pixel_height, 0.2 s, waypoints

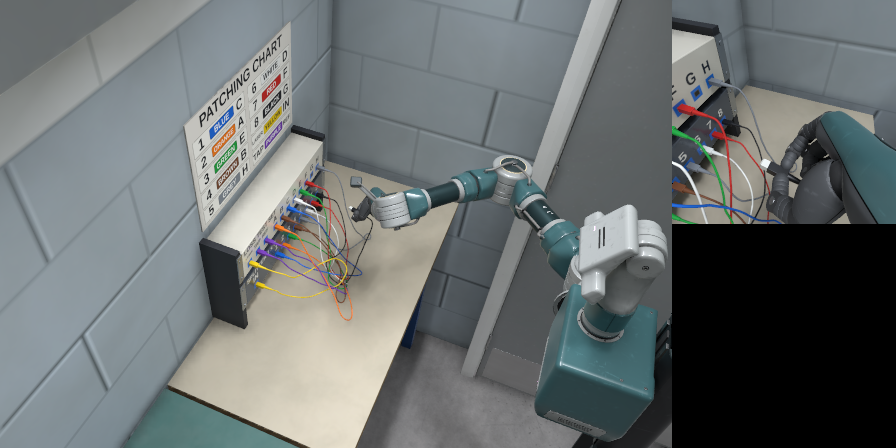R 97 1132 1126, -50 84 21, 39 0 92, 0, tips 20 36 106, 18 56 108, 7 45 63, -10 43 55, -22 42 50. Base. Camera 1345, 3 72 69, 100 -4 0

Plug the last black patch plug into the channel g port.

R354206216500501500500t501506497i501494497m500500501r500500500l500500500
